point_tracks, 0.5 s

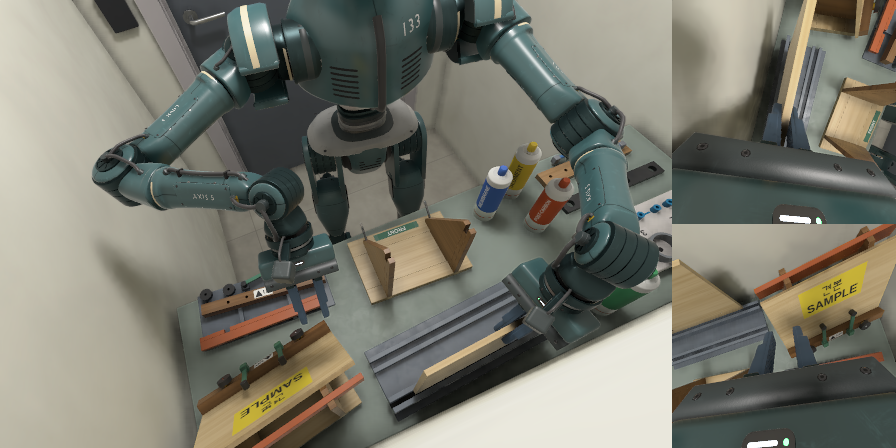R -37 143 591, 22 88 41, -95 29 -11, 26. L 267 167 568, -24 64 73, -42 -75 51, 9. Base. Camera 842, -10 -51 -86
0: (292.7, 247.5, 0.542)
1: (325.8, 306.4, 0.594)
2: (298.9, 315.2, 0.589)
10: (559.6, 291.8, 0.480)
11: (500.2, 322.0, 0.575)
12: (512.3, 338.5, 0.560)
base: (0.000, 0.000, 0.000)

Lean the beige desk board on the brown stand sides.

0: (292.7, 247.3, 0.542)
1: (325.9, 306.2, 0.594)
2: (298.7, 315.1, 0.589)
10: (567.7, 284.7, 0.460)
11: (506.7, 319.8, 0.553)
12: (515.5, 331.7, 0.543)
